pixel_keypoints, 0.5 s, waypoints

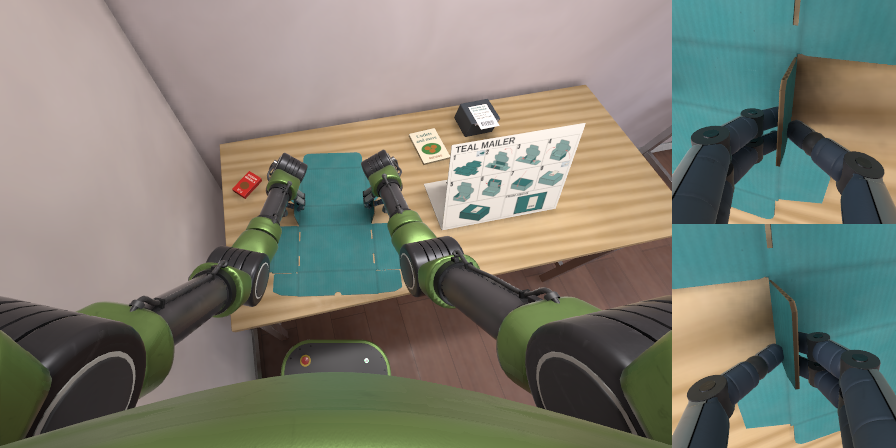R 124 -71 1052, -26 34 90, -97 -6 -25, 0, tips 0 -8 146, 12 9 147, -12 9 147. L -134 -62 1047, 25 32 91, -97 12 23, 0, tips 0 10 145, 12 -7 147, -12 -6 147. Base. Head 0 64. Camera 1747, 0 -44 -90

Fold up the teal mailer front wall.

R550444499537468498535467500t500512495i500493497m500492497 L445449500456472501463471499t500489495i500506496m500507496 B500500500
